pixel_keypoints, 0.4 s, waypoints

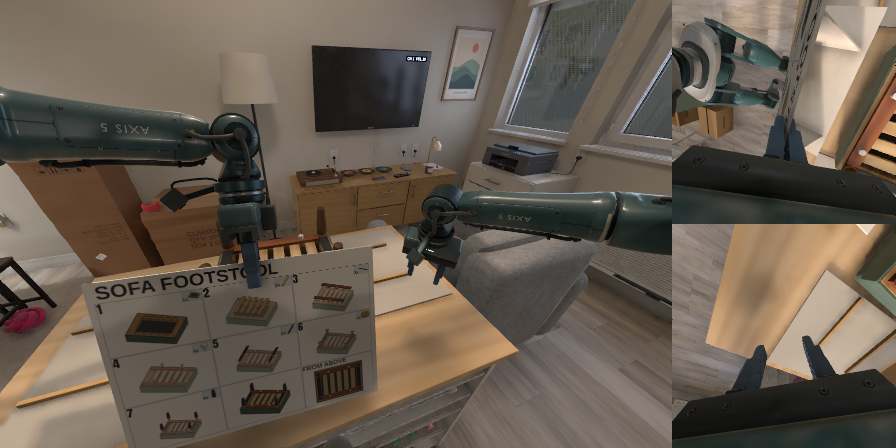R 216 124 552, 7 78 63, -87 -26 42, 50. L -129 86 355, 8 98 19, -23 -16 96, 3. Base. Camera 583, 0 -86 -52

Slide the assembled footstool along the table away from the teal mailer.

R596520501601581501572566501 L428487685438580647439587645
